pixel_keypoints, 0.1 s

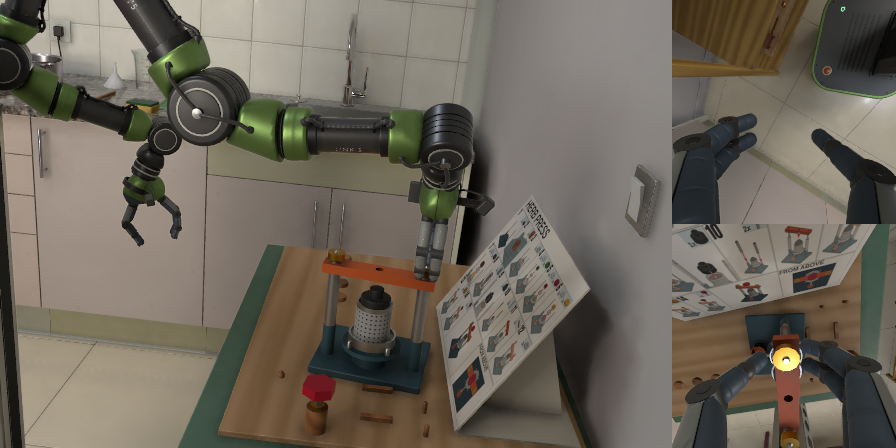R 147 65 1184, -9 93 35, -19 33 -93, 36, tips 0 -27 146, 12 26 146, -12 26 146. L -409 25 1697, 15 89 42, -94 26 -22, 59, tips 0 39 145, 12 -37 146, -12 -37 146. Base. Camera 1500, 9 -93 -35

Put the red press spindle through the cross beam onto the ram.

R598437489590533494587556485t500493500i500507500m500506500 L308443500302523499339507500t500500500i500500500m500500500 B500500500
